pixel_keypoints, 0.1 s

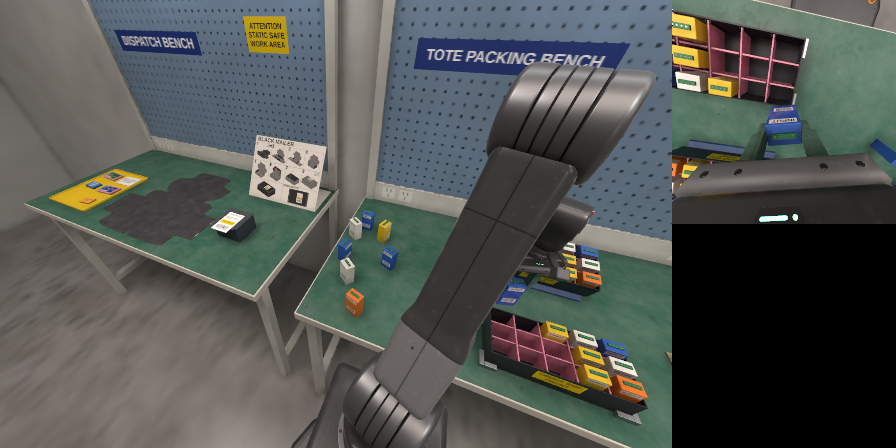R 467 157 668, 0 77 64, -99 -9 10, 45. Base. Camera 727, 0 -77 -63

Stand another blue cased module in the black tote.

R732565438717617440692610447 B500500500
